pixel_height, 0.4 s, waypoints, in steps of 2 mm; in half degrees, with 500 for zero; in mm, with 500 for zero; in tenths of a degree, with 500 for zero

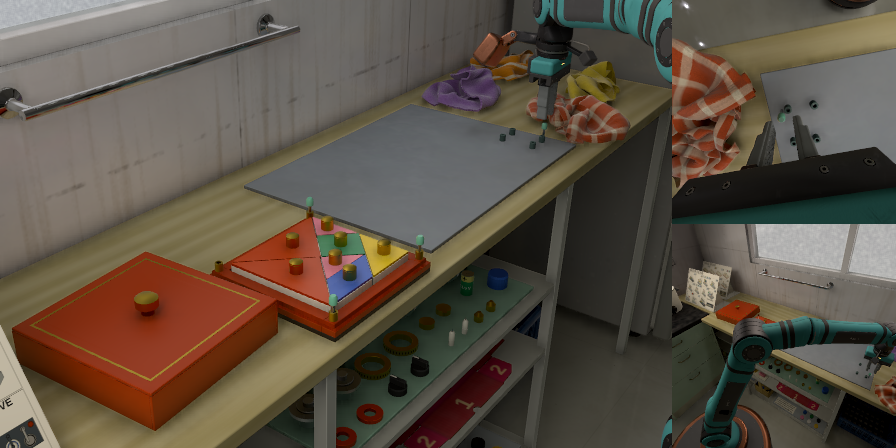R 447 628 1743, 0 100 0, -56 0 -83, 26. Base. Camera 1507, 0 46 89, 100 -1 0

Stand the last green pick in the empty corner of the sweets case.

R544123425500500500500 B500500500
